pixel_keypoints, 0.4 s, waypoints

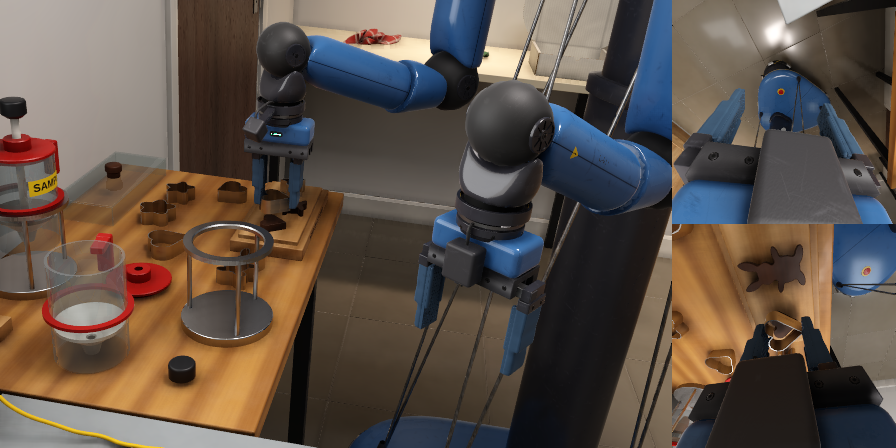R -90 -43 1090, -8 90 43, 99 13 -11, 43. L 134 113 721, -8 90 42, -72 -34 60, 94. Base. Camera 507, 8 -90 -42

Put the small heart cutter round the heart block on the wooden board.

R442360497421468496457476497 L651506500 B500500500
